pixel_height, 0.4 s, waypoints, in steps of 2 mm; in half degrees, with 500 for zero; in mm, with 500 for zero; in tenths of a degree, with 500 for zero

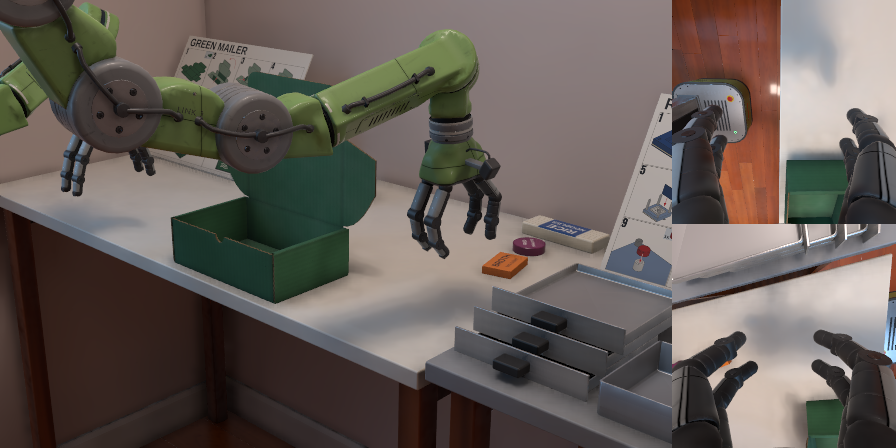R 169 471 1303, 9 99 6, -82 11 -56, 71, tips 19 -47 147, 18 39 147, -18 39 146, -18 -39 146. L -399 471 1623, 2 100 2, 70 -3 71, 126, tips 19 74 147, 18 -73 147, -18 -74 147, -18 74 146. Base. Camera 1373, 0 33 95, 100 1 0

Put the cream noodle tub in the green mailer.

R454234452501500498504t500502499i500506500m500505500r500493500 L107175451500500500500t500500500i500500500m500500500r500500501 B500500500
